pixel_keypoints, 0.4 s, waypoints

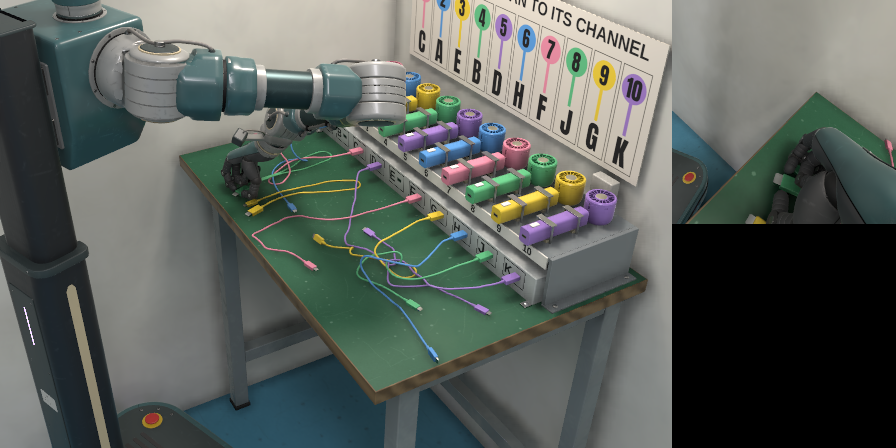R -204 -59 1713, -13 91 40, -69 -37 62, 11, tips 17 29 106, 18 65 107, 7 43 74, -10 40 66, -21 39 59. Base. Camera 892, 0 -83 -55

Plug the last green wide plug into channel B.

R415374505416458504405449506t500500501i500500501m500500499r500500500l500500500 B500500500
